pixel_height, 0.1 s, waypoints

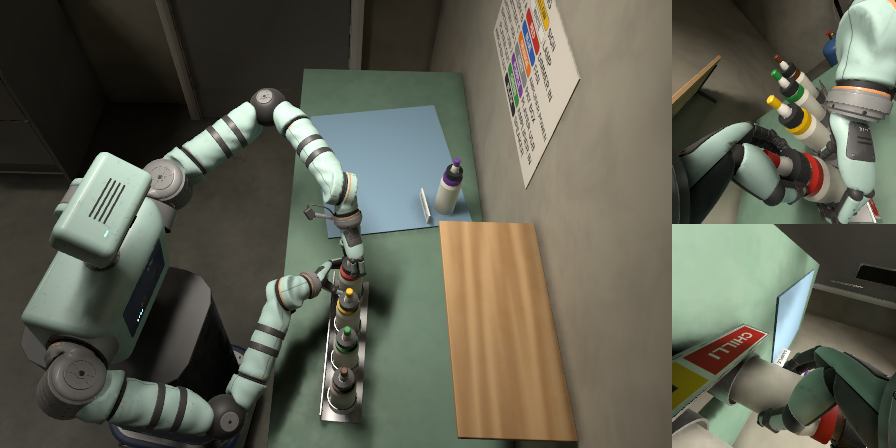R 38 1210 633, 85 53 -6, 7 0 100, 50, tips 13 9 104, 19 71 105, 3 72 105. L 41 1126 634, 0 100 1, -41 -1 91, 36, tips 13 -14 104, 21 -63 105, 5 -63 105. Base. Camera 1306, 0 83 55, 100 0 0

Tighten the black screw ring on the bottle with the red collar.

R348281096500500500486t503535491i499476496m500485497 L351264181499550500486t501476494i498512498m500512496 B499499500
